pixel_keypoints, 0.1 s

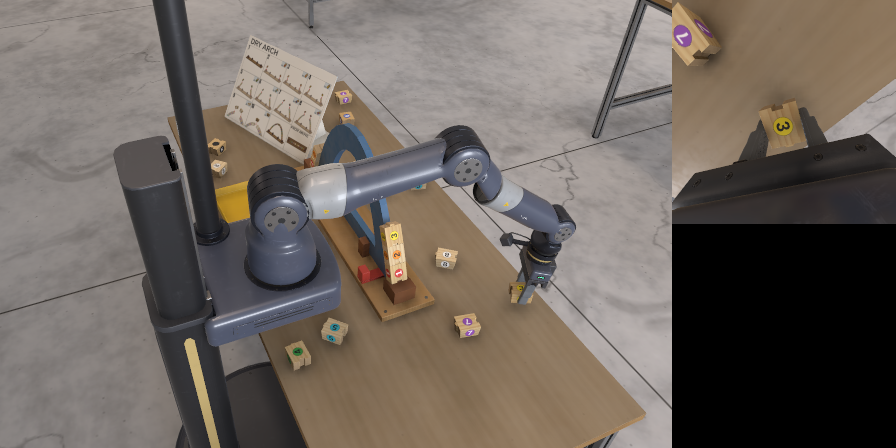R 461 169 1497, -15 76 63, 8 -63 77, 43. Base. Camera 1170, 1 -74 -67

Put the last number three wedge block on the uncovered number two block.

R685515512673582507672563504 B500500500
